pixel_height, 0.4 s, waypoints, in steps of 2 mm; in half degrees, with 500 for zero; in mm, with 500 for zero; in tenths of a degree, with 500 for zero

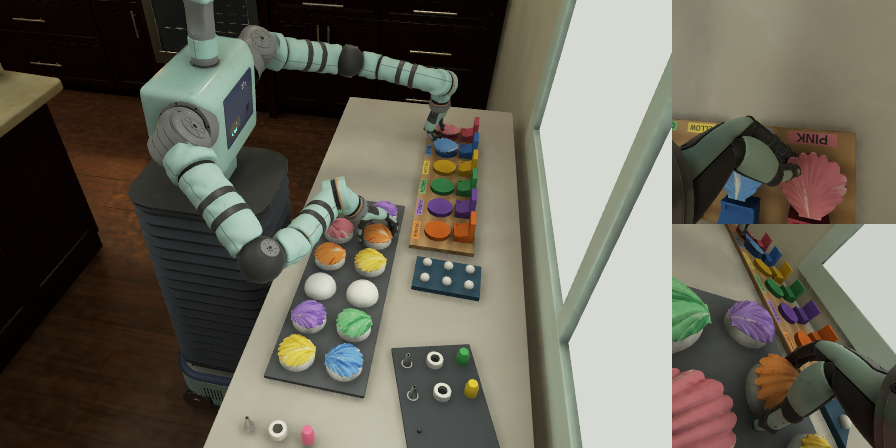R 99 920 1004, 9 100 1, 95 -9 30, 71, tips 13 -3 104, 18 81 105, 3 80 105. L 333 904 1484, 52 73 44, 61 -68 42, 7, tips 13 -27 105, 18 -46 106, 3 -49 105. Base. Camera 1811, 0 66 75, 100 1 0

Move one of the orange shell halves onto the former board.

R375234445500500500485t500504501i500498501m500502500 L436131457500500500527t500511500i500483500m500487500 B500500500
